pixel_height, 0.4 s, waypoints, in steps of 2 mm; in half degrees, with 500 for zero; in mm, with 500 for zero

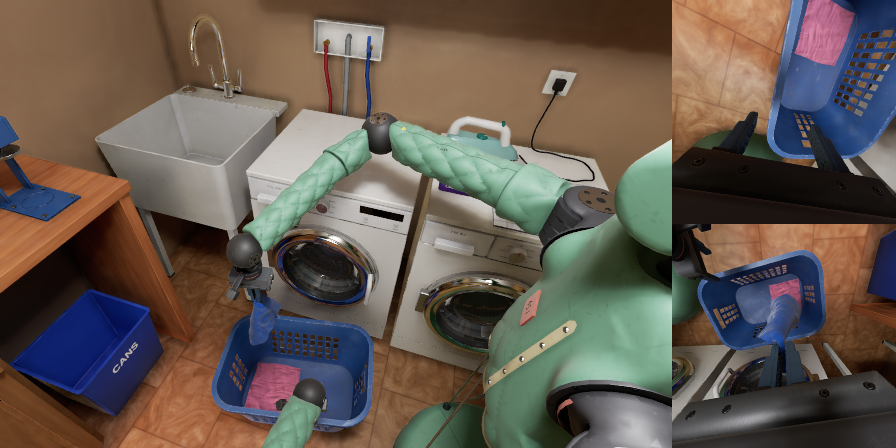R -204 849 601, 1 100 5, -99 0 12, 7. L -30 1153 402, 4 98 19, 12 -20 97, 71. Camera 1549, 2 68 74, 100 -3 0

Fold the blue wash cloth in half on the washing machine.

R256297347500500500501 L313409195500499500500
